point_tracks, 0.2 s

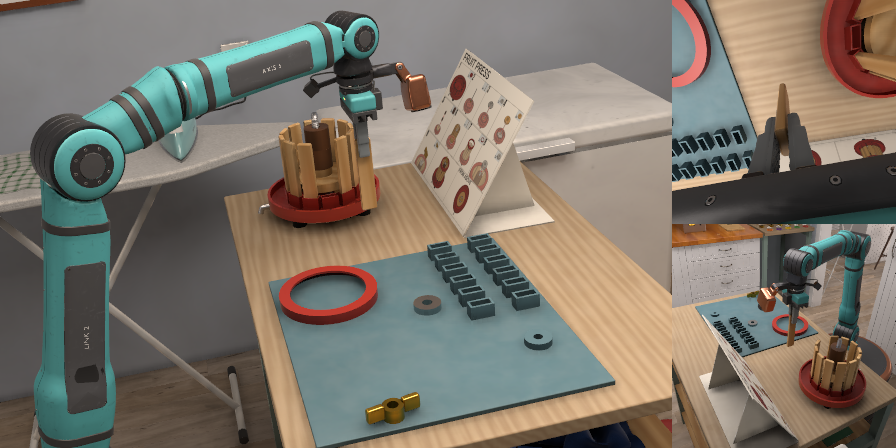R 52 -146 1722, 12 90 43, -21 -40 89, 10. Base. Camera 820, -11 -90 -43
0: (355.2, 88.7, 1.671)
1: (363.6, 150.6, 1.709)
2: (359.9, 145.5, 1.735)
base: (0.000, 0.000, 0.000)

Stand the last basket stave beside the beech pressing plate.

0: (329.7, 81.4, 1.730)
1: (337.3, 140.5, 1.773)
2: (335.3, 137.3, 1.791)
